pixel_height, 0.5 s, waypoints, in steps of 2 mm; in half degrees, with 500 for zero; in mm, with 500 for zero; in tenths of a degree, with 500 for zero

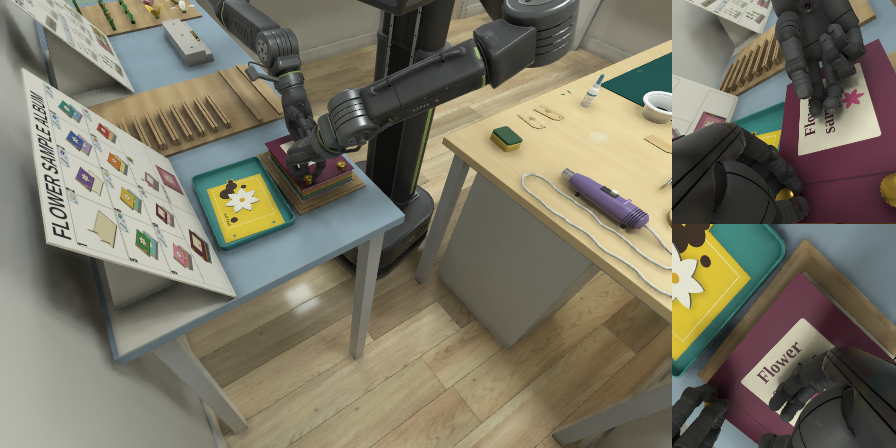R -55 482 629, 49 21 -85, -11 98 18, 18, tips 13 24 104, 20 55 105, 5 54 105, -8 34 56, -18 33 50. L -50 510 549, 1 100 0, 89 -1 -45, 6, tips 17 -32 104, 20 -47 104, 5 -53 104, -8 -34 48, -18 -34 43. Base. Camera 1368, 1 77 64, 100 -1 0

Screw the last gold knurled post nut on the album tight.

R307142441500500500504t500500500i500500500m500508501l500500500 L308177428500562501494t493485493i499507498m500507497r500500500l500500500 B500500500
